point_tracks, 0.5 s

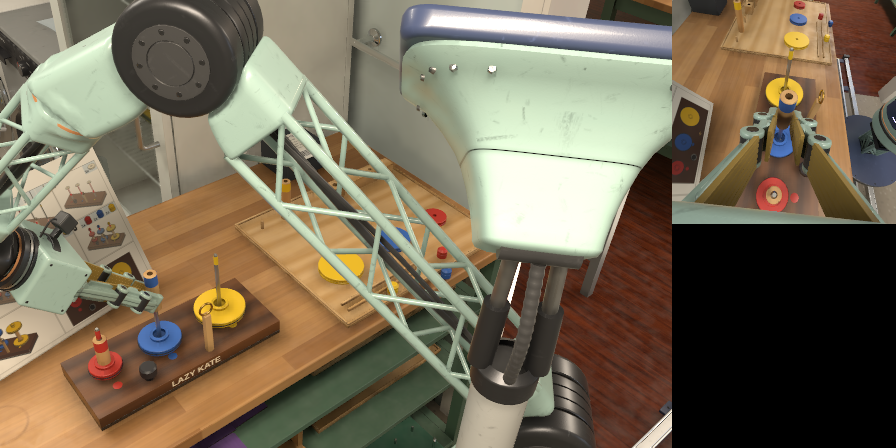R -323 120 1205, 52 29 80, 64 49 -59, 21. Base. Camera 1012, 4 -79 -62
0: (84.3, 278.3, 1.109)
1: (135.9, 288.2, 1.217)
2: (147.5, 301.5, 1.193)
base: (0.000, 0.000, 0.000)

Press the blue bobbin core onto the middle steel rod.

0: (91.4, 306.9, 1.147)
1: (143.3, 317.5, 1.250)
2: (148.9, 324.1, 1.238)
